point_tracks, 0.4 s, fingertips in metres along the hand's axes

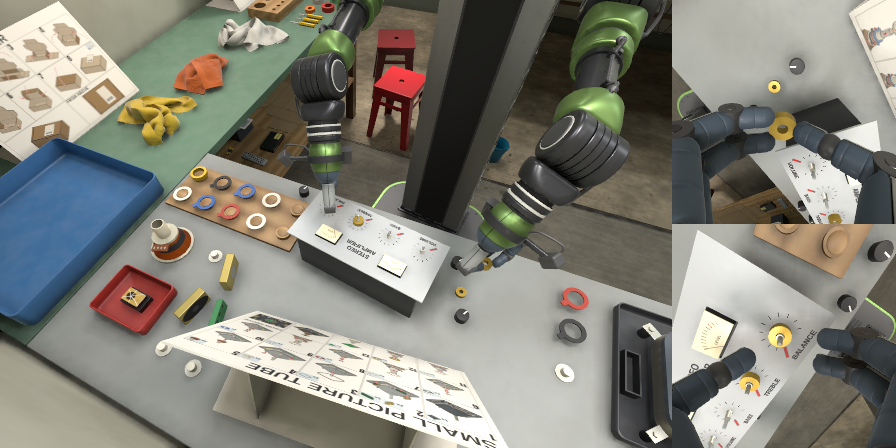R -14 -52 725, 4 58 81, -7 -81 58, 45, tips 0 -31 129, 12 33 131, -12 30 131. L 251 69 602, 4 58 81, -86 44 -27, 13, tips 0 16 130, 12 -16 130, -12 -14 130. Base. Camera 703, -4 -58 -81
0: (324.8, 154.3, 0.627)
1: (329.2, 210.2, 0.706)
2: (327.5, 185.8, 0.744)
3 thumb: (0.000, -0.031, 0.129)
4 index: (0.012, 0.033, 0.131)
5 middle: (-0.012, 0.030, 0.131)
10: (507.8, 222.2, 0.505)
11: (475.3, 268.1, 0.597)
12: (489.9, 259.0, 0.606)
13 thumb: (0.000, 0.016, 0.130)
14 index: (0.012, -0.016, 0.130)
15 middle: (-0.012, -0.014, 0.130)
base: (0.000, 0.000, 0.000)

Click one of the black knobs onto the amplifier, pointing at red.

0: (325.4, 130.7, 0.645)
1: (333.6, 185.9, 0.727)
2: (322.7, 164.9, 0.761)
4 index: (0.012, 0.030, 0.131)
10: (436.9, 194.8, 0.541)
11: (419.1, 239.7, 0.637)
12: (428.7, 235.8, 0.641)
13 thumb: (0.000, 0.010, 0.127)
14 index: (0.012, -0.009, 0.127)
15 middle: (-0.012, -0.011, 0.129)
